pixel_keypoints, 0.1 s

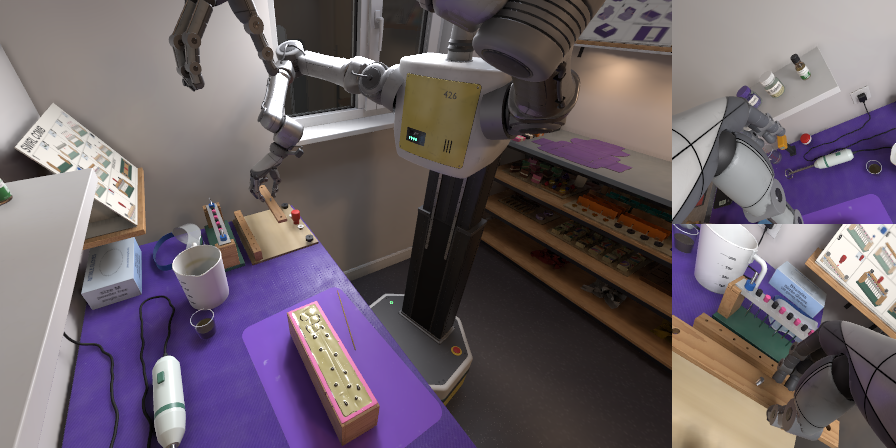R -238 -99 1093, 1 81 58, -88 28 -38, 24, tips 15 30 134, 26 71 135, 7 71 135, -11 45 61. L -148 -219 450, 1 82 58, 74 -39 54, 104, tips 9 10 133, 25 -112 135, 6 -113 135, -11 -113 131. Base. Camera 687, -1 -82 -58

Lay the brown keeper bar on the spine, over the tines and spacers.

R410404471421452470413454475t502526491i498486496m499488495r500502499 L376124501 B500500500
